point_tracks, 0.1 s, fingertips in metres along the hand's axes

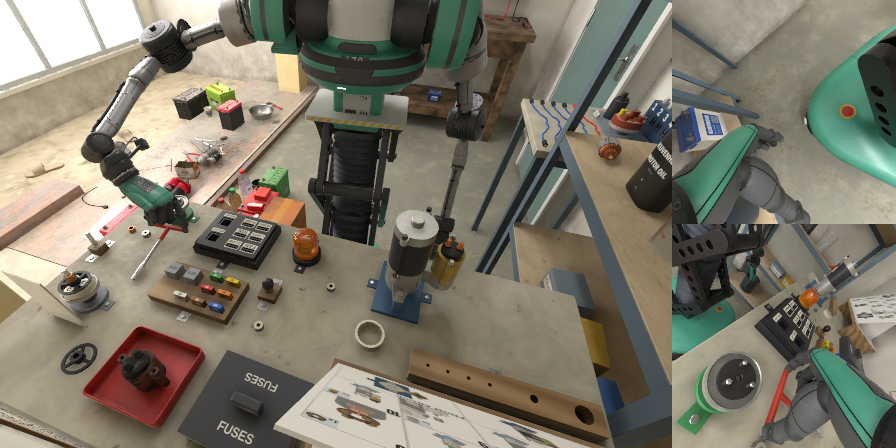R -425 2 789, -6 81 58, 97 18 -15, 55, tips 15 0 124, 15 94 126, 6 45 63, -10 42 56, -22 42 51. L 350 155 1222, 10 31 95, 19 -94 29, 96, tips 15 12 123, 21 -106 124, 4 -106 125, -13 -107 122, -28 -104 102. Base. Camera 1447, 1 -72 -70
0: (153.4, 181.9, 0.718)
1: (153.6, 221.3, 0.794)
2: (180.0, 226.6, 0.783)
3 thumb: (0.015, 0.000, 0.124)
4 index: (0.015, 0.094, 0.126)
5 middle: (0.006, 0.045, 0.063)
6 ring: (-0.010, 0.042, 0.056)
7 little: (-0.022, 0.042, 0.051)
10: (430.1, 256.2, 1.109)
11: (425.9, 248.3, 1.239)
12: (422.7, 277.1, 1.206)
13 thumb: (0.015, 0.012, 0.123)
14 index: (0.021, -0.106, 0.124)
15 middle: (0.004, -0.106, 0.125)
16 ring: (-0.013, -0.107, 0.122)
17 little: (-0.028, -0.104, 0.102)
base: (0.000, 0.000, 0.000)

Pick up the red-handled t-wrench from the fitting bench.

0: (147.6, 168.1, 0.694)
1: (147.8, 213.0, 0.759)
2: (169.8, 217.3, 0.750)
3 thumb: (0.015, 0.011, 0.125)
4 index: (0.015, 0.083, 0.127)
5 middle: (0.006, 0.045, 0.062)
6 ring: (-0.010, 0.043, 0.056)
7 little: (-0.021, 0.041, 0.051)
10: (430.2, 256.1, 1.109)
11: (426.0, 248.2, 1.239)
12: (422.7, 277.1, 1.206)
